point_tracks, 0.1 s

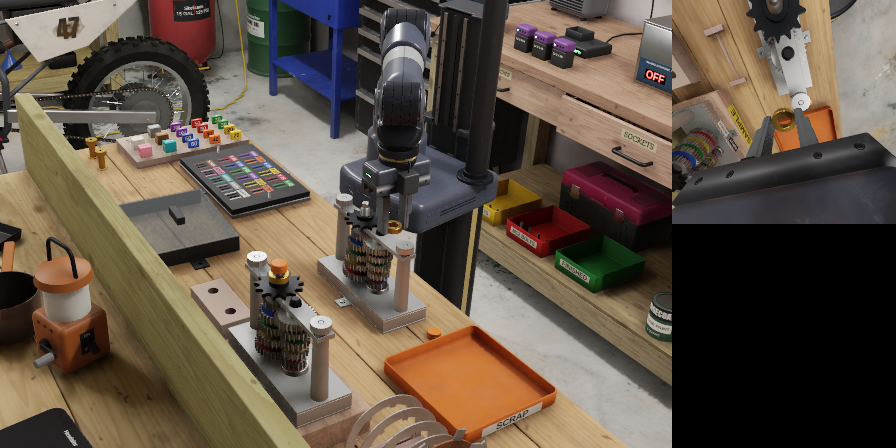R 99 -1 1520, -3 87 49, 86 -23 46, 31. Base. Camera 959, 3 -87 -49
0: (396.3, 160.1, 1.462)
1: (379.8, 225.9, 1.509)
2: (404.1, 219.2, 1.532)
base: (0.000, 0.000, 0.000)

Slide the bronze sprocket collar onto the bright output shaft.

0: (387.1, 135.8, 1.486)
1: (378.5, 199.4, 1.540)
2: (387.9, 196.9, 1.549)
